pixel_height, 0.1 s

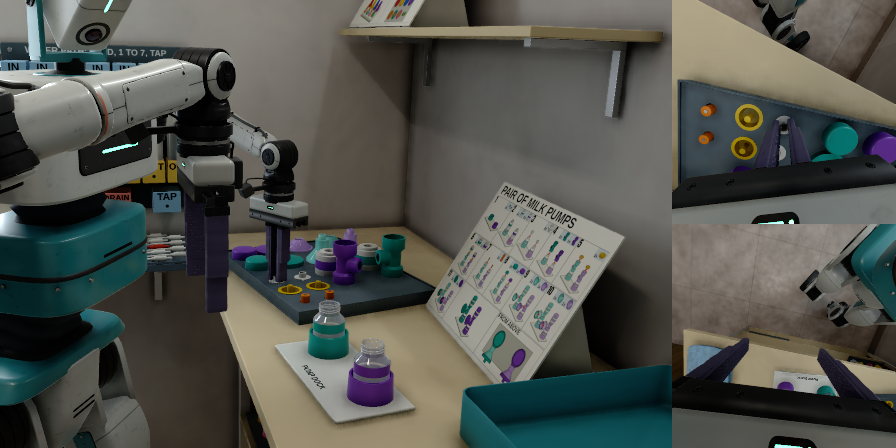R -155 302 861, 0 100 0, -35 0 94, 128. L -110 490 1465, 0 100 0, -77 0 64, 15. Base. Camera 529, 1 25 97, 100 -3 0

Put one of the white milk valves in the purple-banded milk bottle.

R204282227 L276267054500500500495
